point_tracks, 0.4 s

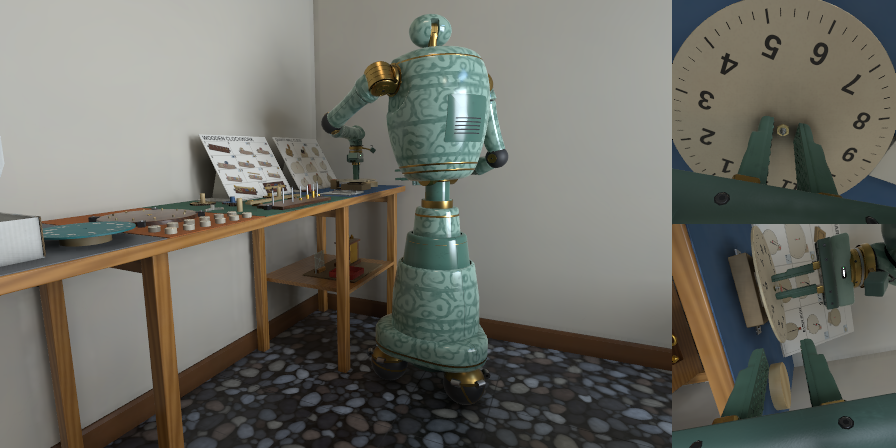R 305 -244 2078, -95 2 30, -7 -99 -14, 30. L 102 -235 2108, 2 99 16, -33 16 -93, 20. Base. Camera 983, -2 -99 -17
0: (421.2, 172.3, 2.042)
1: (396.8, 178.9, 2.082)
2: (396.4, 168.7, 2.075)
10: (355.0, 152.0, 2.089)
11: (354.2, 176.4, 2.090)
12: (356.5, 176.0, 2.127)
base: (0.000, 0.000, 0.000)

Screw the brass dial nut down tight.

0: (421.2, 172.3, 2.042)
1: (396.9, 178.9, 2.082)
2: (396.4, 168.7, 2.075)
10: (355.0, 151.9, 2.089)
11: (354.7, 176.2, 2.099)
12: (355.9, 176.0, 2.118)
